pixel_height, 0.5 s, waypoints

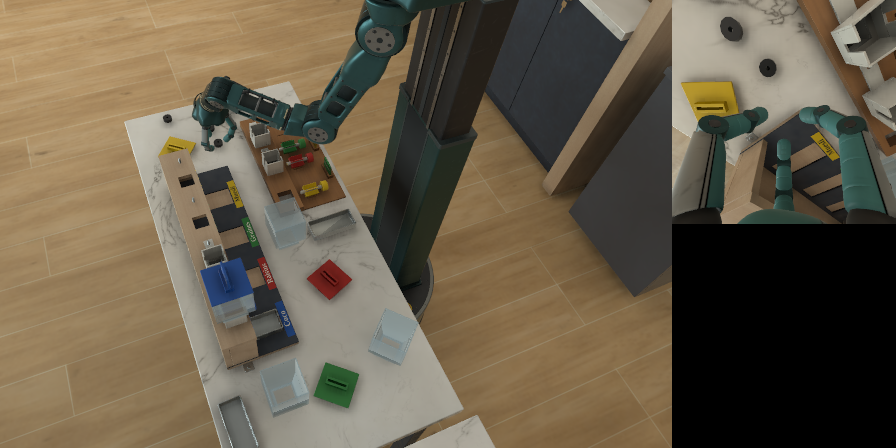R -275 1248 1108, 1 100 0, 70 -1 -72, 44, tips 0 -31 153, 26 15 153, -26 15 152. Base. Camera 1347, 5 83 55, 100 -6 0

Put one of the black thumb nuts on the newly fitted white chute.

R216131060500511500501t500500500i501500500m500500501 B500500500
